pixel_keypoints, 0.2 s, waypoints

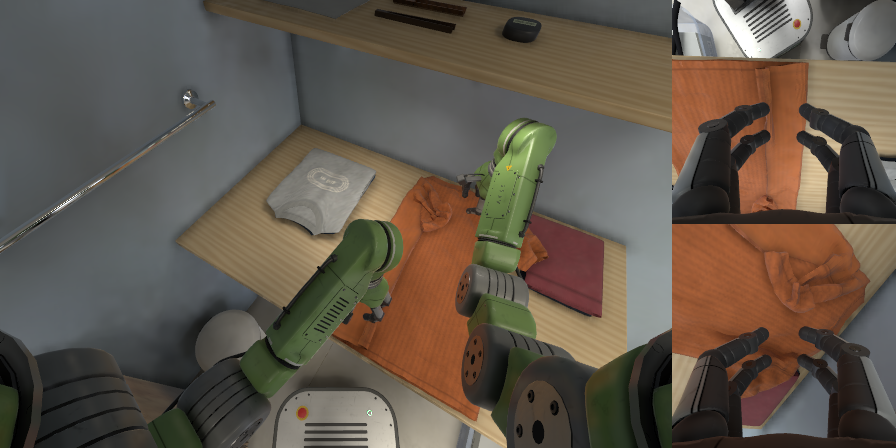R 384 -62 783, 5 39 92, -6 -92 39, 33, tips 18 -24 147, 18 25 147, -18 24 147, -18 -24 147. L 56 180 638, 0 58 81, -86 -41 30, 32, tips 18 24 147, 18 -24 146, -18 -24 146, -18 24 146. Base. Head 0 54. Camera 755, 0 -58 -81

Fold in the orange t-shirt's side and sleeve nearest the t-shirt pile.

R650429510634474510628454506t500500500i500500500m500500500r500500500 L528584500t500500500i500500500m500500500r500500500 B500500500
